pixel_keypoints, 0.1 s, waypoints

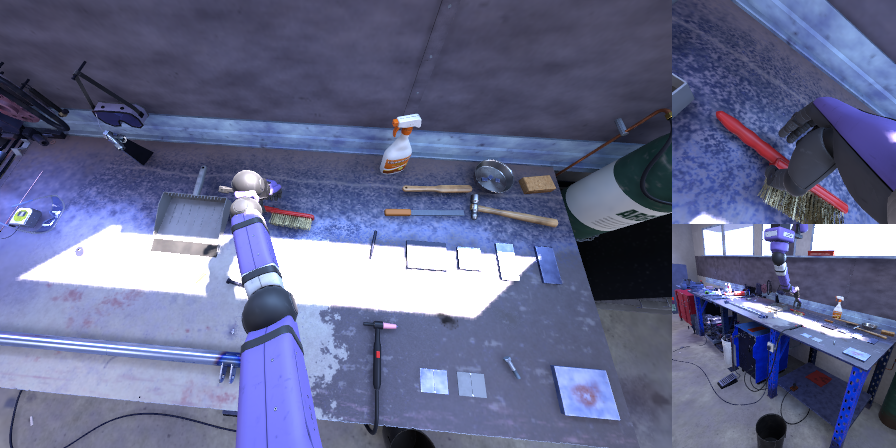R -251 -75 823, -12 58 81, 12 -80 59, 44, tips 15 18 121, 21 77 123, 4 77 123, -13 77 119, -28 80 107. Base. Head 5 69. Camera 1686, 0 -36 -93

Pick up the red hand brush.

R426432508427481503433458511t500500500i500500500m500500500r500500500l500499500 B500500500
